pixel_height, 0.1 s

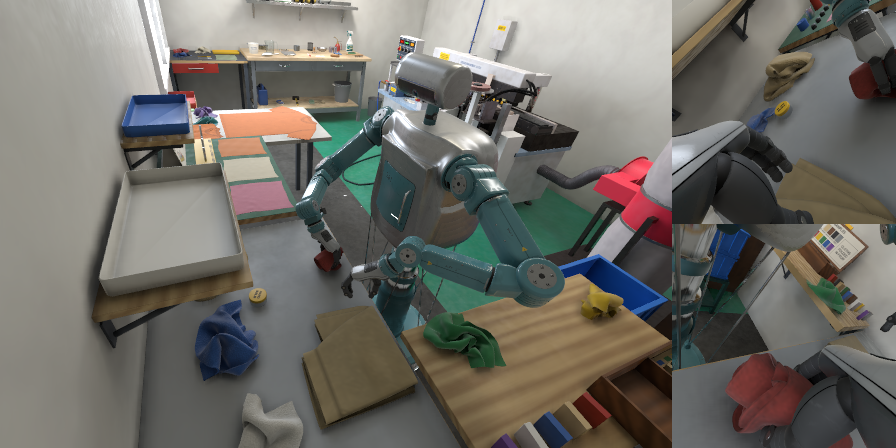R 37 834 888, 1 100 -1, 74 -2 -67, 24, tips 15 26 124, 21 64 125, 4 66 125. L 128 717 635, 0 100 0, 99 0 -12, 45, tips 15 -17 124, 21 -77 126, 4 -77 125. Base. Camera 860, 4 59 80, 100 -7 0

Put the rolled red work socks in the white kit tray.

R328258037500502500498t500501500i500499500m500500500 L360292143500500500499t500501500i500500500m500499500 B500500500
